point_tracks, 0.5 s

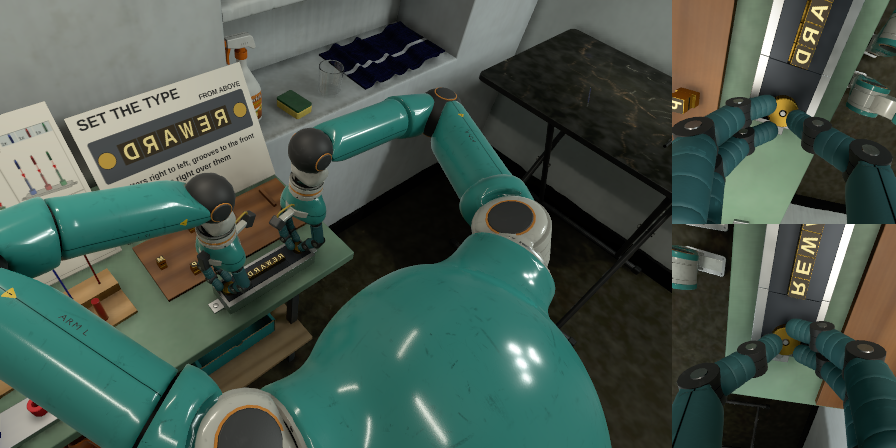R -74 37 913, -14 66 74, -81 -50 29, 5, tips 0 -10 145, 12 10 147, -12 15 148. L -195 109 838, -7 62 78, 82 48 -31, 6, tips 0 10 144, 12 -14 146, -12 -12 146. Base. Camera 1540, 10 -64 -76
0: (303.2, 199.5, 0.824)
1: (302.8, 245.2, 0.909)
2: (292.8, 238.7, 0.916)
3: (0.000, -0.010, 0.145)
4: (0.012, 0.010, 0.147)
5: (-0.012, 0.015, 0.148)
10: (218.8, 244.3, 0.744)
11: (232.7, 286.9, 0.834)
12: (221.9, 279.3, 0.842)
13: (0.000, 0.010, 0.144)
14: (0.012, -0.014, 0.146)
15: (-0.012, -0.012, 0.146)
base: (0.000, 0.000, 0.000)

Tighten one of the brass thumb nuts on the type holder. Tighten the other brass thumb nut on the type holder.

0: (303.2, 199.1, 0.826)
1: (302.0, 244.0, 0.912)
2: (293.8, 239.1, 0.917)
3: (0.000, 0.011, 0.133)
4: (0.012, -0.009, 0.137)
5: (-0.012, -0.007, 0.138)
10: (219.1, 244.0, 0.744)
11: (231.9, 285.4, 0.835)
12: (223.4, 279.9, 0.841)
13: (0.000, -0.008, 0.134)
14: (0.012, 0.003, 0.139)
15: (-0.012, 0.005, 0.139)
